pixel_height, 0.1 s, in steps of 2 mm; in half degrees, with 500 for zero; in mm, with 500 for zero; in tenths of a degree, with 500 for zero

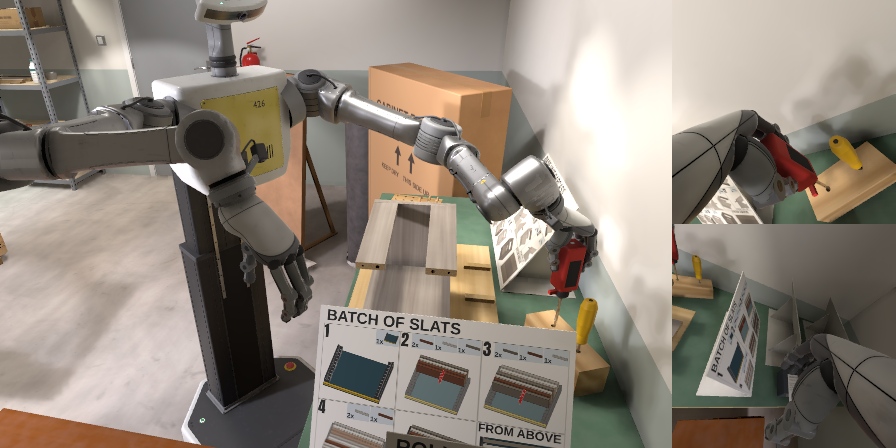R -103 401 584, -12 98 14, 77 18 -61, 79, tips 11 3 134, 24 99 136, 7 98 136, -11 100 132. L 466 541 849, 3 100 9, -98 4 -19, 35, tips 15 -26 133, 28 -77 136, 8 -78 136, -11 -67 131. Base. Camera 1509, -1 45 89, 100 3 0

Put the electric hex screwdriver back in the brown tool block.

R273287554500500500499t500500500i500500500m500500500r500501500 L566262485500500500485t500450475i494533487m498519493r500502499
